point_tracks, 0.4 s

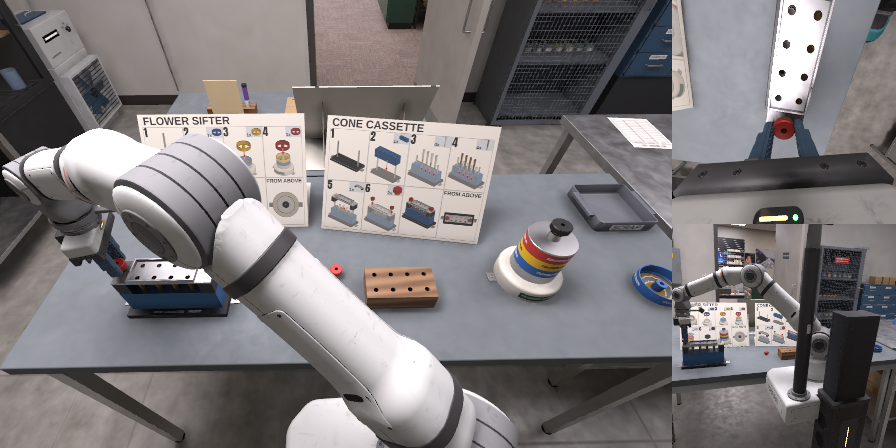R -440 80 658, 0 68 74, 27 71 -65, 28. Base. Camera 684, 0 -68 -73
0: (81.3, 222.0, 0.570)
1: (117.2, 253.4, 0.674)
2: (113.2, 272.4, 0.642)
base: (0.000, 0.000, 0.000)

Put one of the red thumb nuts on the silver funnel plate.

0: (81.3, 222.0, 0.570)
1: (118.7, 255.3, 0.671)
2: (111.7, 270.4, 0.646)
